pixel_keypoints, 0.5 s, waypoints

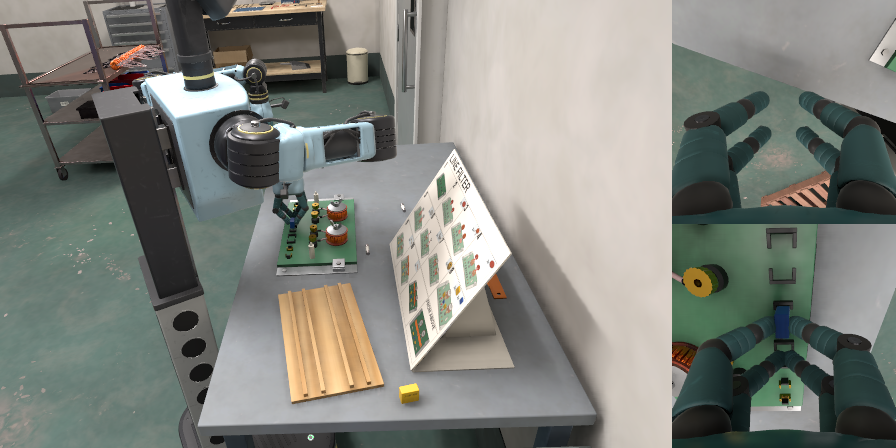R -120 -21 1316, 6 85 53, -100 4 5, 6, tips 18 -12 131, 19 10 130, -19 6 131, -19 -4 131. L -227 -261 1521, 5 85 52, 33 48 -81, 25, tips 19 20 131, 19 -20 131, -19 -20 131, -19 20 131. Base. Camera 713, -6 -85 -53

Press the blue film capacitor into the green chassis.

R455412489463471489456472489t500513494i500478488m500479487r500522487 L424322500i500500500m500500499r500500500 B500500500
